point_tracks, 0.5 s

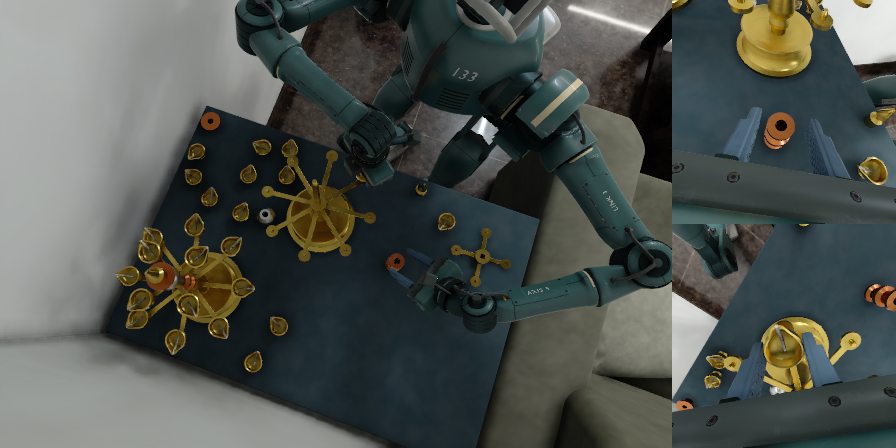R 61 -108 964, -1 20 98, 51 85 -17, 40. L 150 88 1008, -56 -38 74, 68 -72 15, 48. Base. Camera 1120, 0 -20 -98
0: (368.1, 151.8, 0.846)
1: (356.4, 160.1, 0.969)
2: (371.0, 183.4, 0.959)
10: (443.0, 289.0, 0.920)
11: (413.0, 251.5, 1.013)
12: (392.7, 274.2, 1.003)
base: (0.000, 0.000, 0.000)

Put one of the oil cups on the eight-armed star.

0: (367.6, 155.0, 0.860)
1: (357.2, 164.2, 0.982)
2: (369.2, 183.4, 0.974)
10: (436.7, 286.1, 0.947)
11: (408.0, 249.9, 1.040)
12: (388.2, 272.0, 1.030)
